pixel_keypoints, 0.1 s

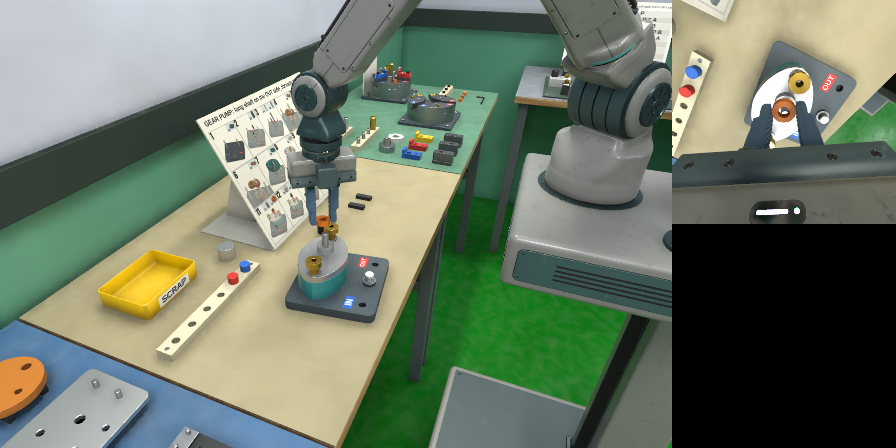R -24 -14 822, 0 85 53, 97 -14 22, 26. Base. Camera 550, 0 -85 -52

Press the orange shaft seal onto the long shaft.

R485398498476491499496487497 B500500500
